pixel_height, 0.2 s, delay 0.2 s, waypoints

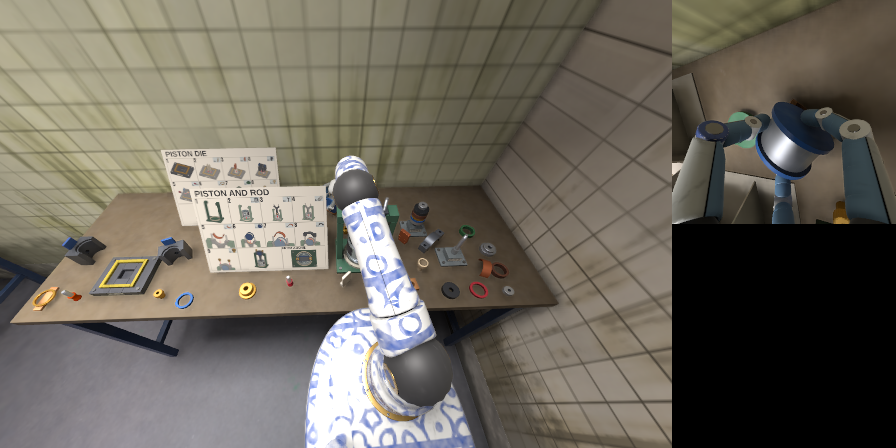R -20 702 706, -33 91 27, 69 42 -58, 42, tips 0 -25 145, 28 14 146, -27 14 146. Base. Camera 752, 0 78 63, 100 0 0

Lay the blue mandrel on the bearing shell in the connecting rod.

R331199053499501499485t500513495i476488489m523488489 B500500500
